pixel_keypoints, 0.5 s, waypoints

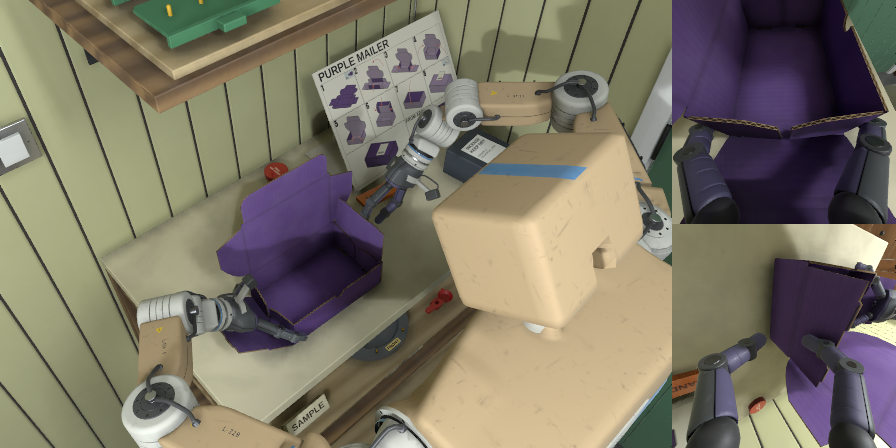R 77 -12 1291, -52 76 39, -56 5 -83, 41, tips 0 -29 146, 0 29 147. L -120 169 1233, 58 5 81, 66 56 -51, 126, tips 0 85 139, 0 -84 140. Base. Camera 1053, 0 -67 -74

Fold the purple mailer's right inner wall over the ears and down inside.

R556440490531506490515508489t500501500i500500499 L398632502463661502419592501t500484507i500524508 B500500500
